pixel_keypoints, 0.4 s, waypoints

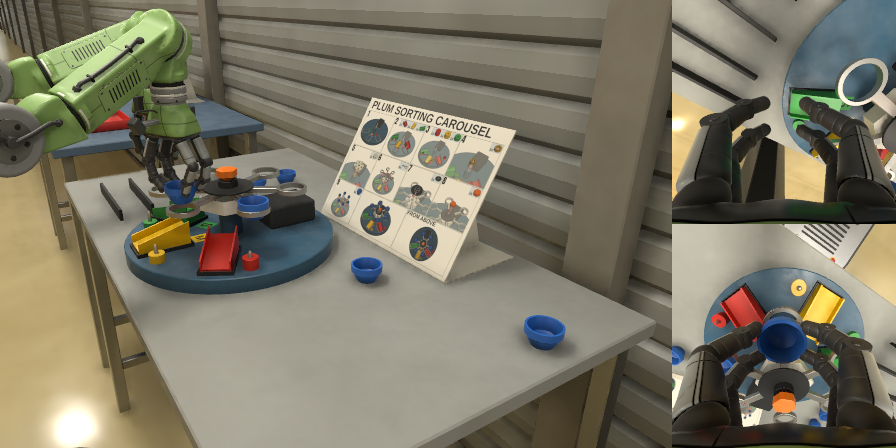R -285 -72 998, 0 92 38, -88 -18 44, 40, tips 19 -30 145, 18 26 146, -18 25 145, -18 -29 146. L -393 -156 1223, 0 92 39, 89 17 -42, 31, tips 19 24 147, 18 -23 146, -18 -24 147, -18 23 147. Base. Camera 489, 0 -92 -39

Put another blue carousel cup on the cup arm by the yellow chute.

R338362508355461511337455504t500505498i500486496m500487496r500517495 L317314500334397499315393501t500501500i500500500m500500500r500500500 B500500500
